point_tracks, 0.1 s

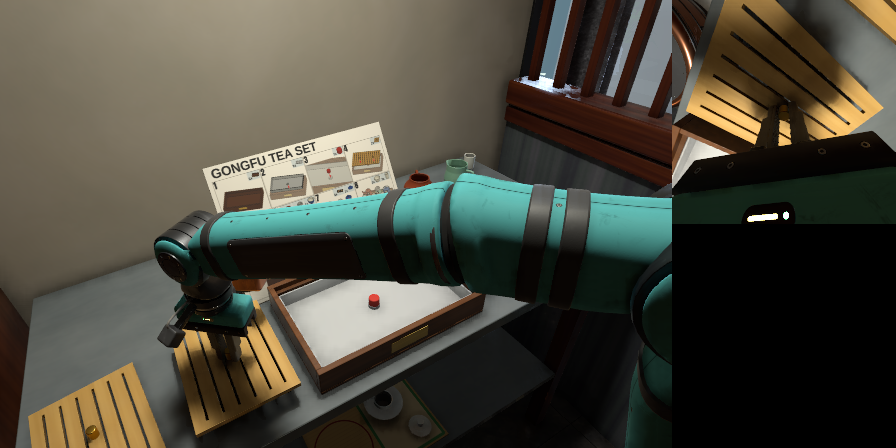R -181 217 695, 6 82 57, -98 -7 20, 15. Camera 1425, -6 -82 -57
0: (211.6, 300.4, 0.626)
1: (237.4, 352.2, 0.691)
2: (218.6, 349.6, 0.698)

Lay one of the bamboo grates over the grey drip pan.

0: (225.5, 272.5, 0.614)
1: (246.3, 327.7, 0.680)
2: (235.1, 326.2, 0.684)
